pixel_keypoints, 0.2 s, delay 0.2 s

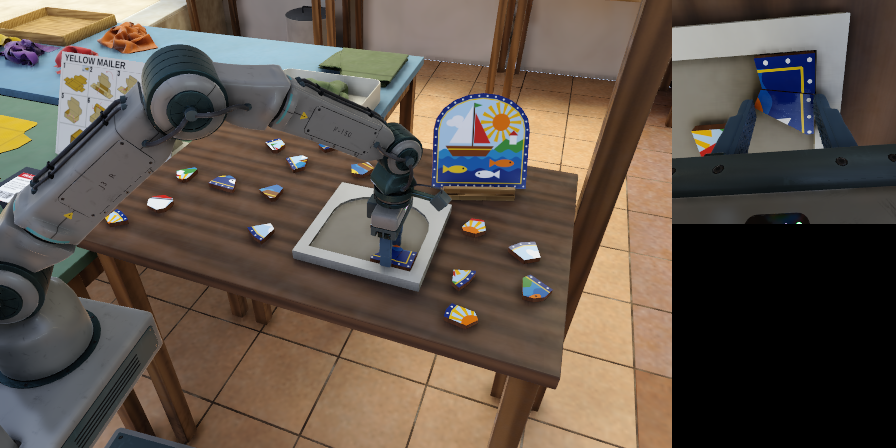R 106 50 988, 3 78 63, -38 59 -71, 54. Base. Camera 690, -3 -79 -62

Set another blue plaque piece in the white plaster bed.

R557463500561516505547559494 B500500500
